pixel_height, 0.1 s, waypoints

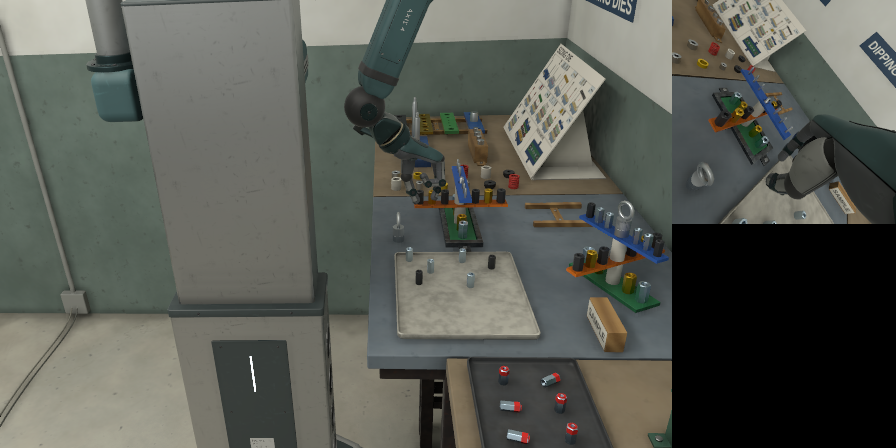R 159 532 1145, 7 100 -6, 97 -5 25, 12, tips 15 27 124, 15 66 126, 7 43 73. Base. Camera 662, -2 46 89, 100 4 0

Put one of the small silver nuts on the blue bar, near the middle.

R410232065481485498500t500500500i500500500m500500500 B500500500
